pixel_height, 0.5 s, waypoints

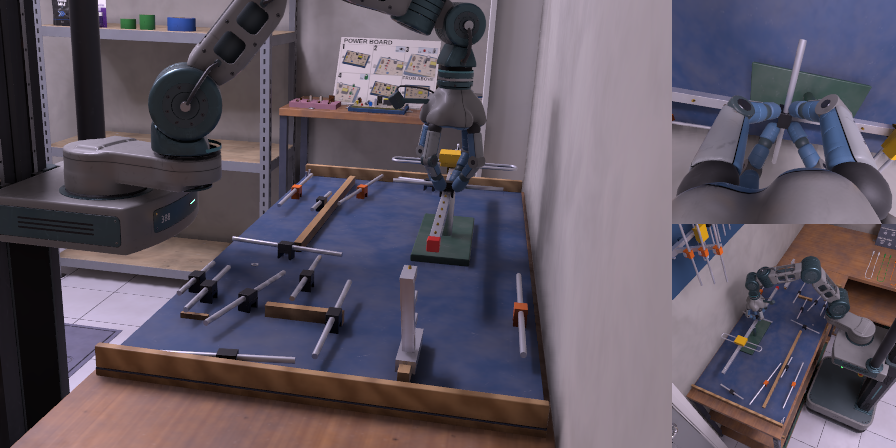R 204 304 1271, 0 100 0, 72 0 70, 20, tips 0 -19 157, 22 0 157, 0 20 157, -22 0 157. Base. Camera 445, 1 29 96, 100 -3 0

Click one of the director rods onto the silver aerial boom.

R446186129500500500484t500505498i487501494m500490495r514501493 B500500499
